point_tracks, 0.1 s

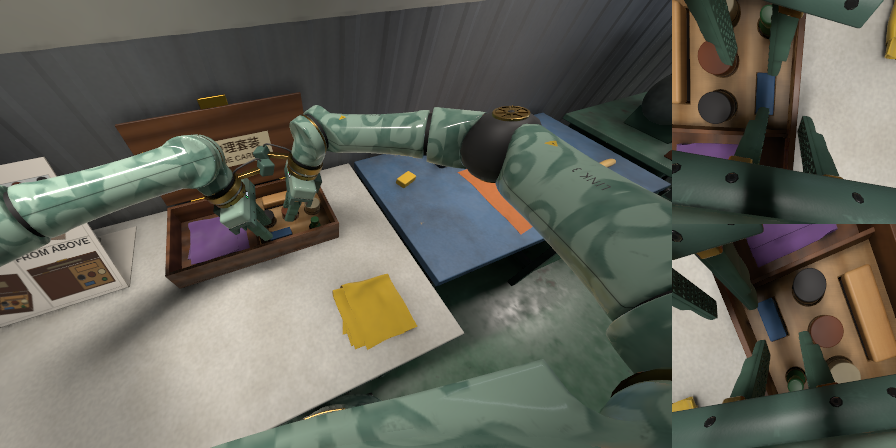R -112 -33 592, -35 63 69, -21 -77 60, 32. L -159 9 558, 31 52 80, 23 77 -59, 32. Base. Head -12 52. Camera 1349, 0 -61 -79
0: (301.2, 170.1, 0.510)
1: (289.4, 217.5, 0.577)
2: (287.2, 201.4, 0.608)
10: (230.2, 194.2, 0.462)
11: (265.2, 236.1, 0.542)
12: (263.9, 218.0, 0.573)
base: (0.000, 0.000, 0.000)
head: (-0.210, 0.909)

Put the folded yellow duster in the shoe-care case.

0: (322.8, 179.2, 0.498)
1: (308.3, 226.9, 0.564)
2: (304.8, 210.1, 0.595)
10: (249.2, 205.0, 0.451)
11: (282.3, 246.1, 0.531)
12: (279.8, 227.2, 0.562)
head: (-0.209, 0.909)
